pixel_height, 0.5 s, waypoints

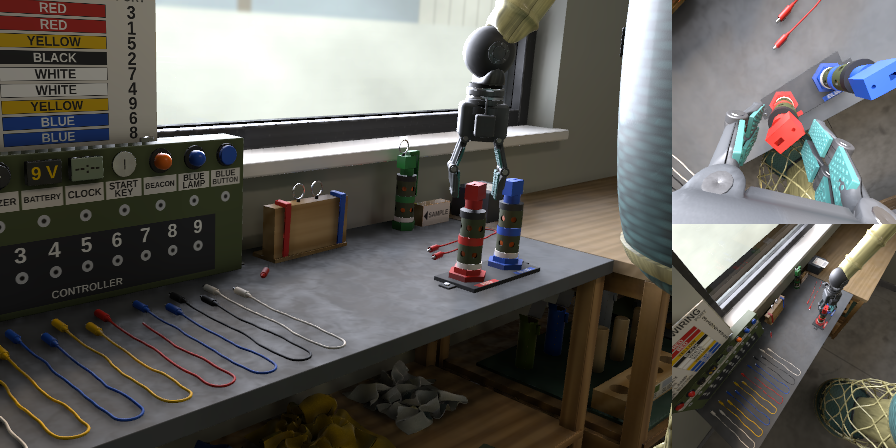R 257 250 1296, 0 100 0, 100 0 -8, 61. Base. Camera 423, 1 24 97, 100 -5 0

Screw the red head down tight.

R474186173500381500500 B501500500
